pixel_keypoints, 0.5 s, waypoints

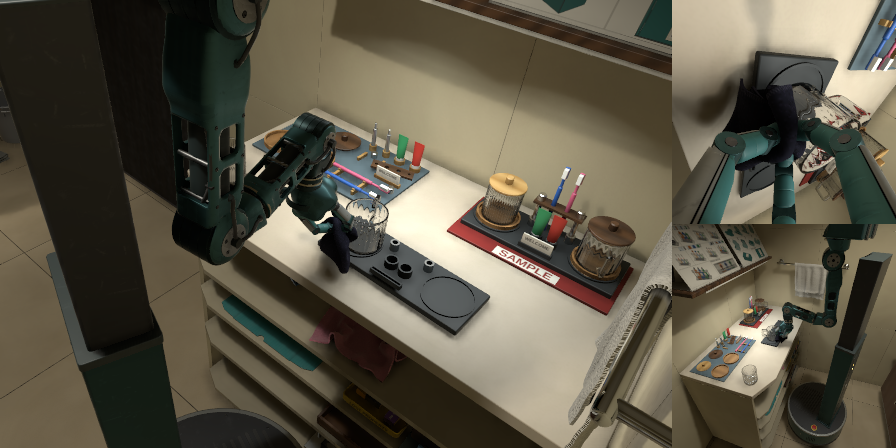R 5 3 1153, 43 49 76, 76 -65 -1, 5, tips 0 -7 153, 11 6 152, -11 6 152. Base. Camera 821, 8 -77 -63

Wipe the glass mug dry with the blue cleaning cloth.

R504481469510529483522492494t500533476i466480468m536479468 B500500500
